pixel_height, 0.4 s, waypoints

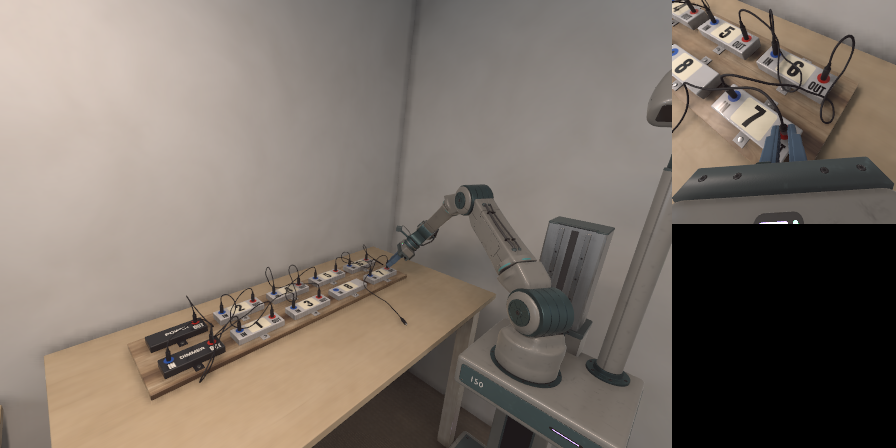R 266 582 1313, -64 77 9, 12 -1 99, 10. Base. Camera 646, 1 30 96, 100 -4 0

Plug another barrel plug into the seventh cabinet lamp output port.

R388266046499500499490 B500500500
